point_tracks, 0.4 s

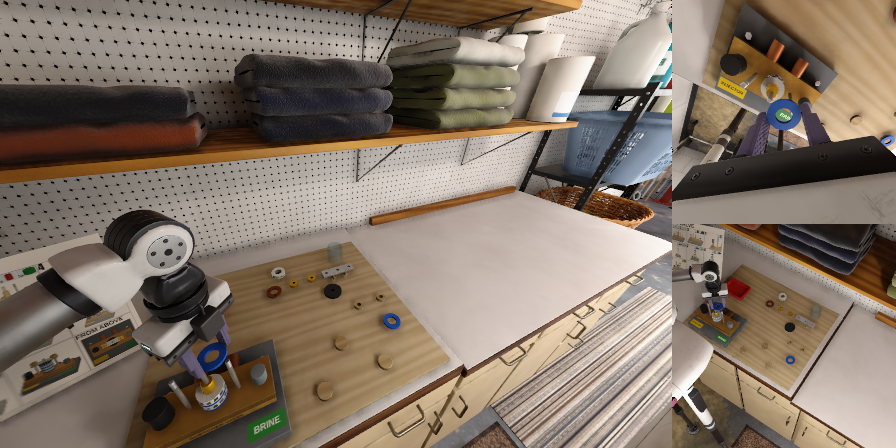R -208 213 370, 1 86 51, 37 -48 80, 45. Base. Camera 557, 0 -86 -51
0: (183.4, 302.8, 0.309)
1: (191.9, 371.8, 0.344)
2: (224.1, 334.8, 0.396)
base: (0.000, 0.000, 0.000)

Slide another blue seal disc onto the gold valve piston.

0: (173.6, 327.7, 0.319)
1: (186.4, 387.7, 0.360)
2: (211.8, 357.6, 0.401)
